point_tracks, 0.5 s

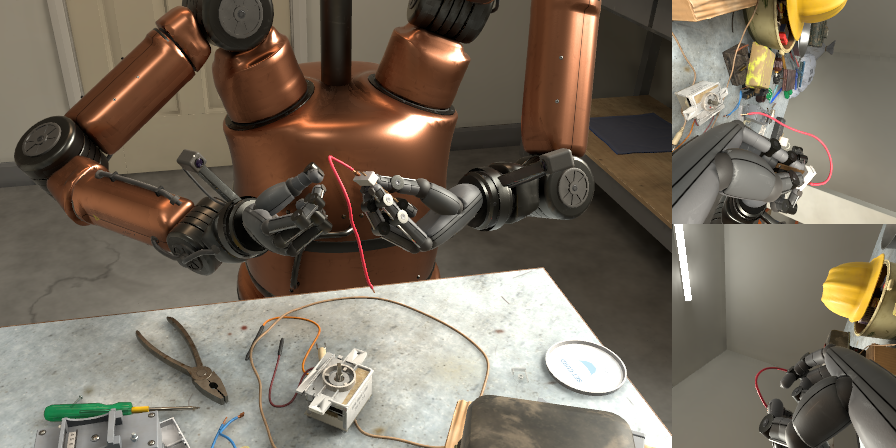R -9 -41 646, 75 -57 -33, 6 56 -83, 7, tips 15 25 90, 15 54 92, 5 36 63, -8 34 55. L 39 -32 649, -81 -46 -37, 42 -89 18, 0, tips 13 -34 104, 20 -43 106, 5 -43 105, -8 -36 48. Camera 519, 0 -86 -51
0: (233.9, 250.1, 0.686)
1: (324.4, 171.3, 0.657)
2: (325.7, 186.1, 0.635)
3: (0.015, 0.025, 0.090)
4: (0.015, 0.054, 0.092)
5: (0.005, 0.036, 0.063)
6: (-0.008, 0.034, 0.055)
10: (471.1, 246.1, 0.694)
11: (381.3, 179.5, 0.651)
12: (372.5, 198.3, 0.648)
13: (0.013, -0.034, 0.104)
14: (0.020, -0.043, 0.106)
15: (0.005, -0.043, 0.105)
16: (-0.008, -0.036, 0.048)

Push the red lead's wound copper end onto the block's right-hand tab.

0: (177.5, 215.7, 0.689)
1: (287.8, 171.9, 0.666)
2: (282.7, 185.3, 0.642)
4: (0.015, 0.054, 0.091)
6: (-0.008, 0.034, 0.056)
10: (482.2, 241.2, 0.691)
11: (385.6, 180.2, 0.655)
12: (378.2, 199.3, 0.651)
13: (0.014, -0.041, 0.102)
14: (0.019, -0.039, 0.104)
15: (0.004, -0.039, 0.103)
